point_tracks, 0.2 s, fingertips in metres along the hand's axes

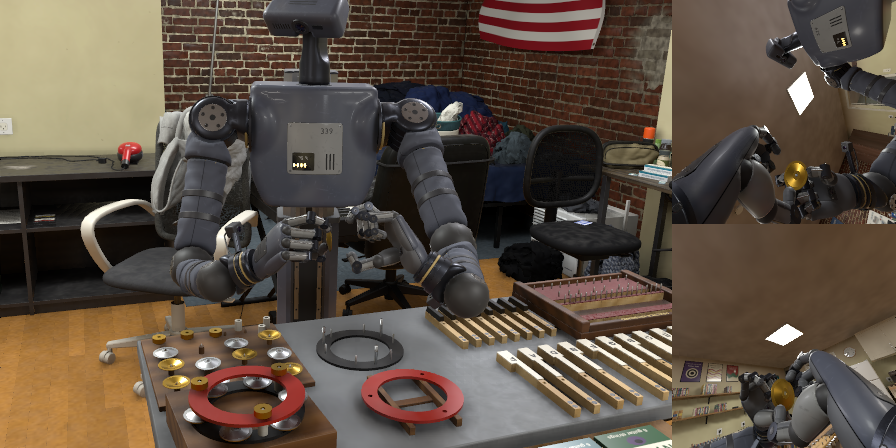R -6 25 1157, 99 1 10, 8 -62 -78, 22, tips 17 21 106, 17 72 108, 7 44 65, -10 42 58, -21 41 52. L 15 24 1158, -100 -1 -9, 3 94 -35, 32, tips 16 -14 108, 16 -79 109, 6 -44 74, -10 -41 66, -21 -39 60. Base. Camera 584, 3 -96 -27
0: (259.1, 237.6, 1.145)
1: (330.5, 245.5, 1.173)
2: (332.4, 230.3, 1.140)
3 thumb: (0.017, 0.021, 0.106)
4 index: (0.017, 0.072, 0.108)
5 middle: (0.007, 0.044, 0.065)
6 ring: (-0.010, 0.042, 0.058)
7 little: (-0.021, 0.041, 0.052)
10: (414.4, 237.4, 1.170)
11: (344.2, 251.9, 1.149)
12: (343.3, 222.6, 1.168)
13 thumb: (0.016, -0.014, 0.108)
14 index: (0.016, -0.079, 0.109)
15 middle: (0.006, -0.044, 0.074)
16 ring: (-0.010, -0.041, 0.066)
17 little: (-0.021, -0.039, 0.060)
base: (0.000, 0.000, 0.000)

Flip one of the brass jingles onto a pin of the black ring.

0: (259.1, 237.4, 1.145)
1: (330.7, 242.7, 1.167)
2: (332.0, 232.9, 1.146)
3 thumb: (0.016, 0.024, 0.105)
4 index: (0.018, 0.068, 0.106)
7 little: (-0.021, 0.041, 0.053)
10: (412.1, 236.6, 1.170)
11: (342.2, 251.8, 1.149)
12: (340.9, 222.4, 1.167)
13 thumb: (0.015, -0.014, 0.108)
14 index: (0.015, -0.079, 0.108)
15 middle: (0.006, -0.044, 0.075)
16 ring: (-0.010, -0.041, 0.067)
